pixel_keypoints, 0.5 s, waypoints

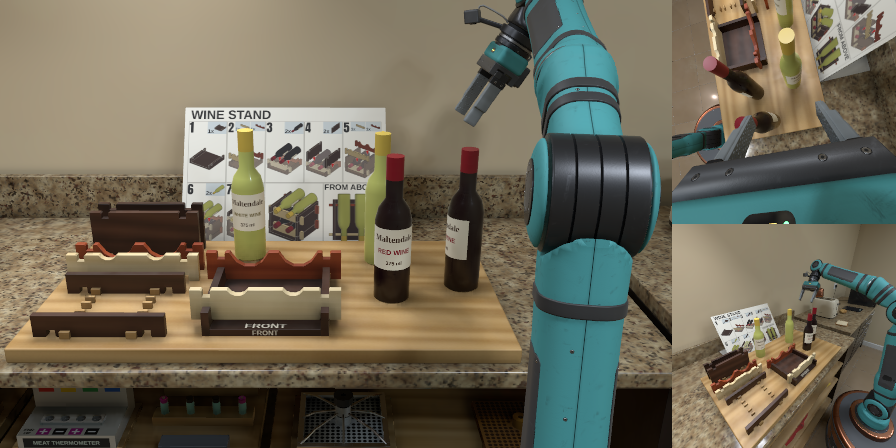R 225 -191 1190, -53 79 30, 1 -35 94, 84. Camera 1450, 0 -93 -36

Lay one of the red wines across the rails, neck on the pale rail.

R735362487685447478670422480
